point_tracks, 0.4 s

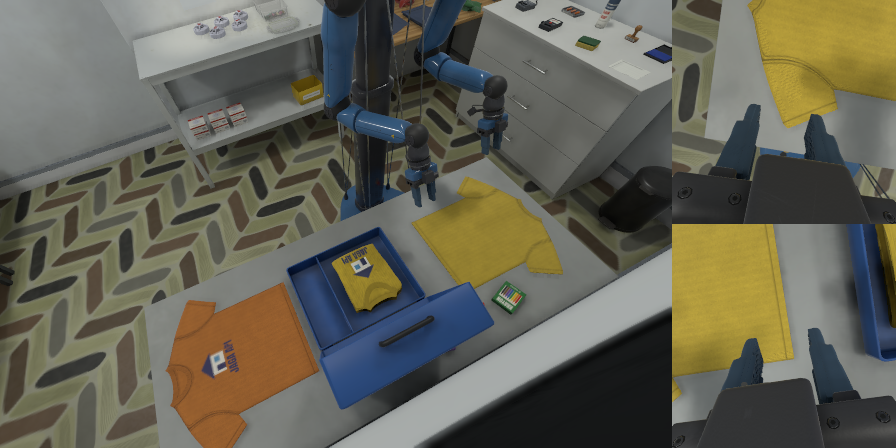R 304 -82 1045, 26 83 49, -90 40 -19, 45. L 590 -288 1166, 24 78 58, -89 41 -18, 44. Base. Camera 1823, -8 -55 -83
0: (419.6, 166.4, 0.986)
1: (432.0, 195.2, 1.051)
2: (416.0, 202.5, 1.038)
10: (492.0, 116.5, 1.096)
11: (483.3, 150.4, 1.160)
12: (496.8, 144.3, 1.172)
base: (0.000, 0.000, 0.000)

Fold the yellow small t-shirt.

0: (422.7, 159.1, 1.016)
1: (435.9, 188.3, 1.073)
2: (420.9, 195.0, 1.061)
10: (481.5, 120.3, 1.090)
11: (474.5, 154.7, 1.148)
12: (488.3, 148.7, 1.159)
